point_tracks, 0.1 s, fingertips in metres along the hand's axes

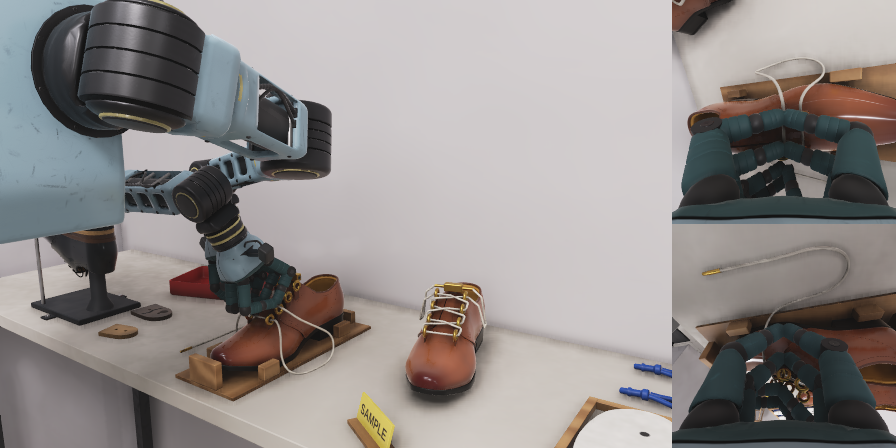R -162 134 1005, 23 97 0, 73 -17 66, 0, tips 19 -6 131, 19 5 131, -19 6 131, -19 -6 131. L -103 138 940, 44 83 34, -63 56 -54, 0, tips 19 5 108, 19 -6 109, -19 -5 108, -19 5 108. Base. Camera 396, -2 -98 -18
0: (226.0, 232.7, 1.005)
1: (237.1, 301.3, 0.998)
2: (246.7, 298.3, 1.011)
3 thumb: (0.019, -0.006, 0.131)
4 index: (0.019, 0.005, 0.131)
5 middle: (-0.019, 0.006, 0.131)
6 ring: (-0.019, -0.006, 0.131)
10: (235.2, 247.7, 0.899)
11: (267.8, 311.8, 0.934)
12: (276.3, 304.0, 0.945)
13 thumb: (0.019, 0.005, 0.108)
14 index: (0.019, -0.006, 0.109)
15 middle: (-0.019, -0.005, 0.108)
16 ring: (-0.019, 0.005, 0.108)
base: (0.000, 0.000, 0.000)

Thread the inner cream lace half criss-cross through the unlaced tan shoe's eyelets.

0: (226.0, 232.8, 1.005)
1: (237.2, 301.3, 0.998)
2: (246.8, 298.3, 1.011)
3 thumb: (0.019, -0.004, 0.130)
4 index: (0.019, 0.000, 0.129)
5 middle: (-0.019, 0.000, 0.129)
6 ring: (-0.019, 0.000, 0.129)
10: (233.0, 248.1, 0.906)
11: (265.2, 312.1, 0.940)
12: (273.8, 304.5, 0.950)
13 thumb: (0.019, -0.002, 0.103)
14 index: (0.019, 0.005, 0.100)
15 middle: (-0.019, 0.004, 0.100)
16 ring: (-0.019, -0.005, 0.100)
